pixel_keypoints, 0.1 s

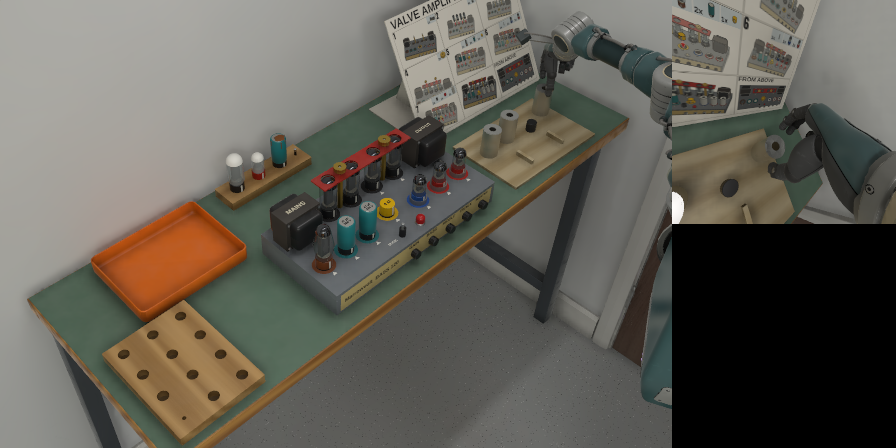R 502 -335 1876, 1 71 70, 13 -70 70, 56, tips 15 11 124, 24 83 125, 7 82 125, -10 40 66, -21 39 59. Base. Camera 1175, 0 -71 -70

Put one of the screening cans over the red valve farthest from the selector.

R718224501709302503708277500t500502500i500497500m500498500r500500500l500500500 B500500500
